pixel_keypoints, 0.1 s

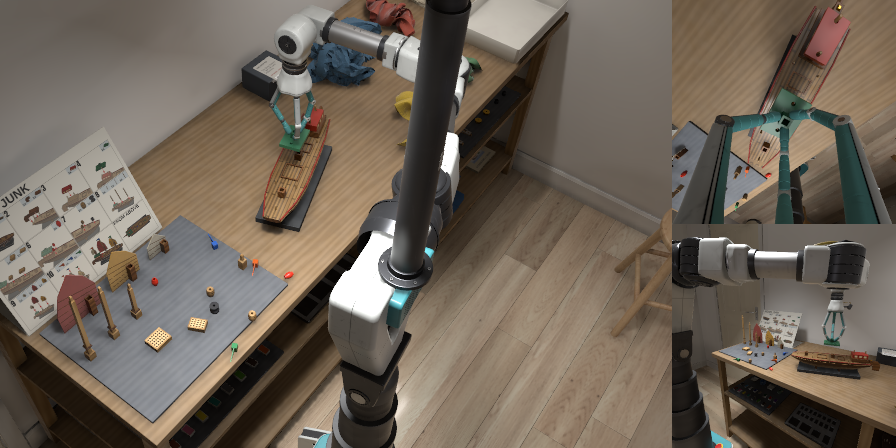R -108 -237 1965, -5 66 75, 94 27 -18, 16, tips 0 -12 199, 14 8 199, -13 8 199. Base. Camera 1524, 5 -65 -76

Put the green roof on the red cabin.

R470276522465330520473332522t500502499i492498498m508498498 B500500500
